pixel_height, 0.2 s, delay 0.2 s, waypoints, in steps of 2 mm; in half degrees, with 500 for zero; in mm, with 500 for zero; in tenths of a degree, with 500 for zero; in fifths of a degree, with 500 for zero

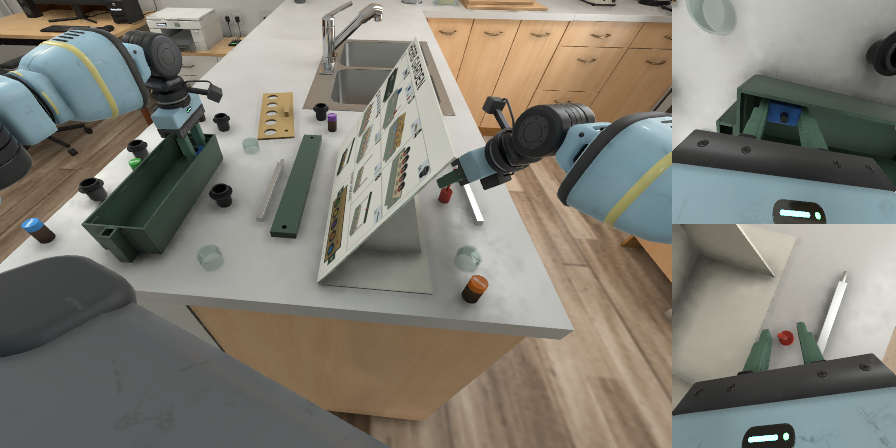R 238 369 470, -28 81 52, 89 1 46, 36. L -321 377 577, 3 100 3, -11 3 -99, 39. Base. Head 26 47. Camera 1342, 0 73 68, 100 0 0

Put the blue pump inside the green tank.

R451178486500501499500 L197152482497498502461 B500500500 E499499
